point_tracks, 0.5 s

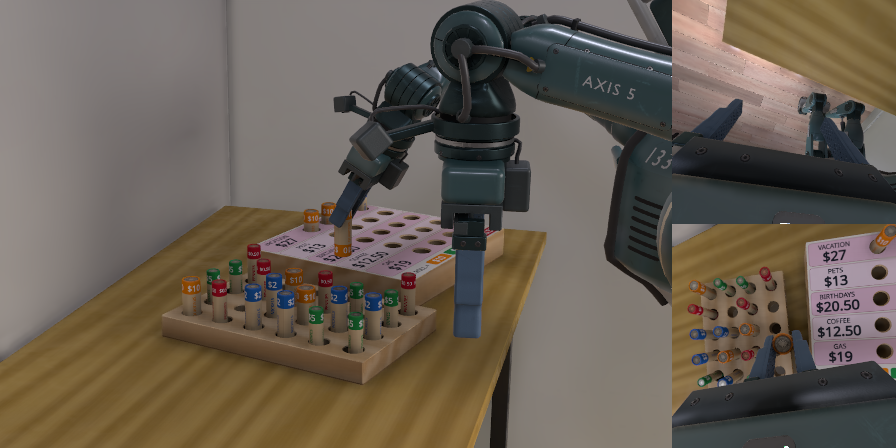R 10 -14 1593, -45 79 43, 41 -25 88, 24. L 110 59 927, 0 96 28, 13 -28 95, 110. Base. Camera 583, 0 -96 -28
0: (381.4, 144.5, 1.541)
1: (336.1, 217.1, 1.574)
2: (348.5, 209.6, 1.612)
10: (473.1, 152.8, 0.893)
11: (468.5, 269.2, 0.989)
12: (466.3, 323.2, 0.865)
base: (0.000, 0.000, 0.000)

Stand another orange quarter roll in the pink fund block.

0: (373.7, 115.5, 1.649)
1: (336.0, 180.5, 1.700)
2: (342.9, 177.8, 1.717)
10: (473.2, 152.5, 0.893)
11: (468.6, 268.9, 0.989)
12: (466.3, 322.8, 0.865)
